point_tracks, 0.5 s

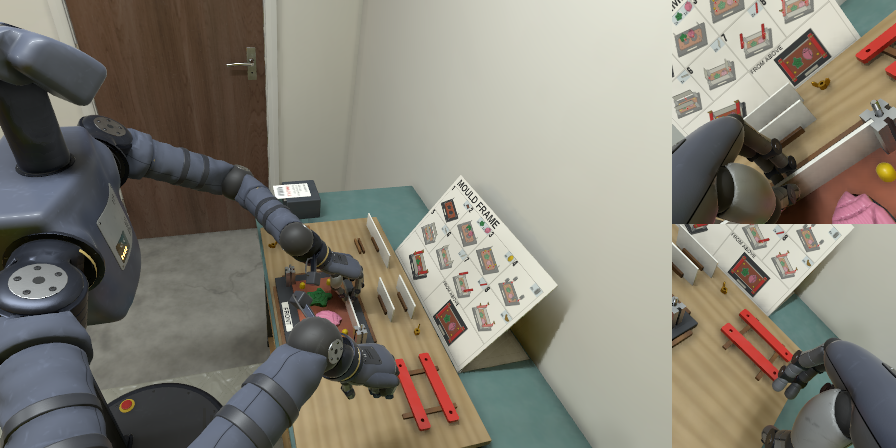R 48 280 725, -7 78 62, 90 -22 37, 33, tips 15 23 125, 24 71 126, 6 71 126, -10 41 66, -22 39 59. L 29 177 1032, 5 78 62, -98 16 -13, 0, tips 15 -40 124, 24 -52 125, 6 -52 125, -10 -43 56, -20 -37 58. Base. Camera 847, 7 -78 -62
0: (371.2, 343.7, 0.650)
1: (349.1, 391.5, 0.715)
2: (376.3, 380.4, 0.734)
3: (0.015, 0.023, 0.125)
4: (0.024, 0.071, 0.126)
5: (0.006, 0.071, 0.126)
6: (-0.010, 0.041, 0.066)
7: (-0.022, 0.039, 0.059)
10: (345.4, 259.8, 0.957)
11: (343.0, 296.1, 1.031)
12: (350.9, 294.6, 1.033)
13: (0.015, -0.040, 0.124)
14: (0.024, -0.052, 0.125)
15: (0.006, -0.052, 0.125)
16: (-0.010, -0.043, 0.056)
17: (-0.020, -0.037, 0.058)
base: (0.000, 0.000, 0.000)

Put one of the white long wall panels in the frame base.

0: (371.2, 343.8, 0.650)
1: (349.0, 391.5, 0.715)
2: (376.4, 380.4, 0.734)
4: (0.023, 0.072, 0.126)
6: (-0.010, 0.041, 0.065)
7: (-0.021, 0.039, 0.059)
10: (345.3, 260.0, 0.957)
11: (341.4, 296.6, 1.030)
12: (352.3, 294.5, 1.033)
13: (0.015, -0.034, 0.124)
14: (0.023, -0.058, 0.126)
15: (0.005, -0.058, 0.126)
16: (-0.010, -0.042, 0.056)
17: (-0.020, -0.038, 0.058)
